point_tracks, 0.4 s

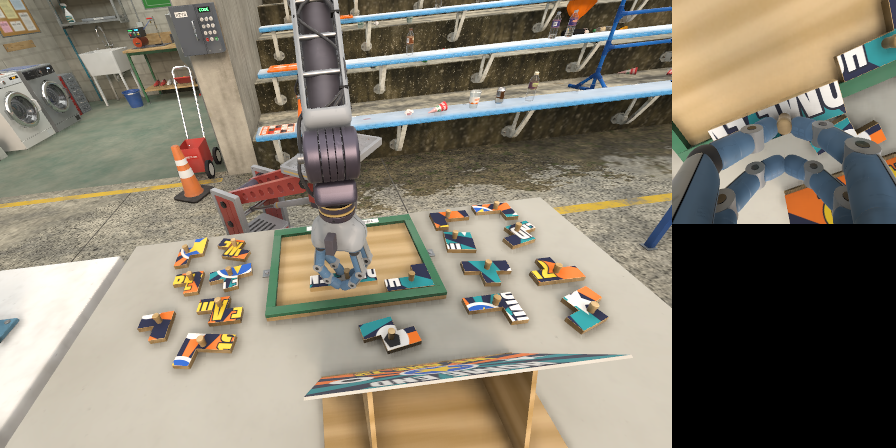R 15 102 586, 9 80 59, 95 11 -29, 8, tips 18 -11 146, 18 13 146, -18 6 143, -18 -6 143. Base. Camera 1335, -8 -79 -61
0: (337.8, 226.5, 0.514)
1: (335.9, 274.6, 0.590)
2: (349.9, 277.0, 0.581)
3: (0.018, -0.011, 0.146)
4: (0.018, 0.013, 0.146)
5: (-0.018, 0.006, 0.143)
6: (-0.018, -0.006, 0.143)
base: (0.000, 0.000, 0.000)

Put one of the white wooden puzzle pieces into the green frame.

0: (350.6, 228.3, 0.537)
1: (348.9, 274.7, 0.612)
2: (358.6, 276.3, 0.606)
3: (0.018, -0.002, 0.142)
4: (0.018, -0.002, 0.140)
5: (-0.018, -0.002, 0.140)
6: (-0.018, 0.002, 0.140)
